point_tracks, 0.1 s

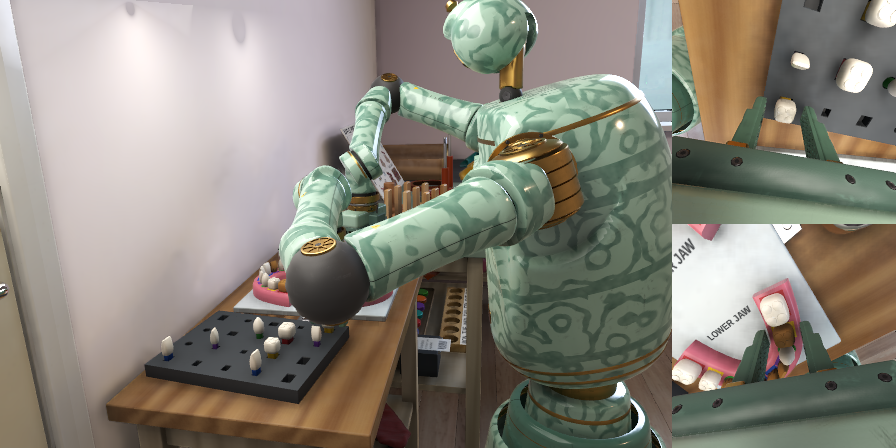R 61 84 1153, 5 96 26, 60 -24 77, 36. L -12 155 919, 5 97 25, -94 -4 34, 40. Base. Camera 432, -5 -96 -26
0: (361.9, 207.3, 1.122)
1: (356.6, 266.9, 1.131)
2: (371.5, 259.1, 1.174)
10: (324.2, 247.2, 0.888)
11: (311.4, 314.1, 0.929)
12: (345.0, 317.6, 0.908)
base: (0.000, 0.000, 0.000)

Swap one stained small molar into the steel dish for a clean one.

0: (362.0, 207.2, 1.122)
1: (361.6, 264.2, 1.145)
2: (366.9, 261.4, 1.160)
10: (323.7, 247.1, 0.888)
11: (321.9, 315.1, 0.922)
12: (333.2, 316.3, 0.915)
